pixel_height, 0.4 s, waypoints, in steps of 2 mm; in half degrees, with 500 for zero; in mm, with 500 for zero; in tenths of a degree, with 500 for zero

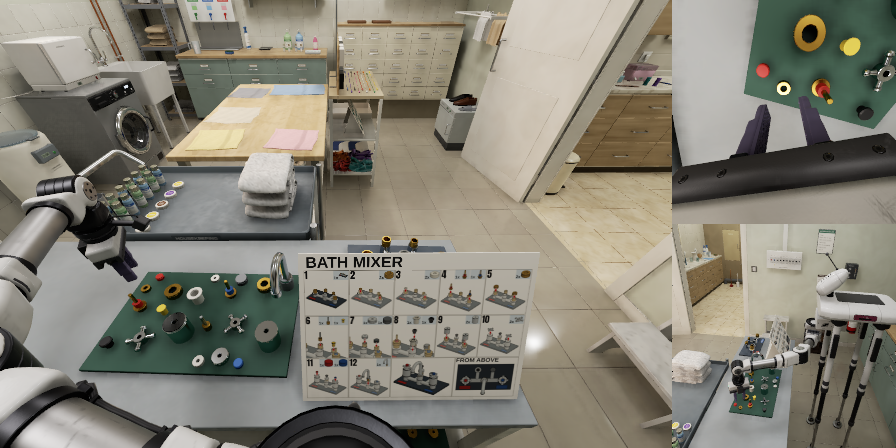R -503 506 404, 0 100 0, 48 0 -88, 35. Base. Camera 1461, 0 66 75, 100 0 0

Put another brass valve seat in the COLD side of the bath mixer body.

R143285443500500500500 B500500500
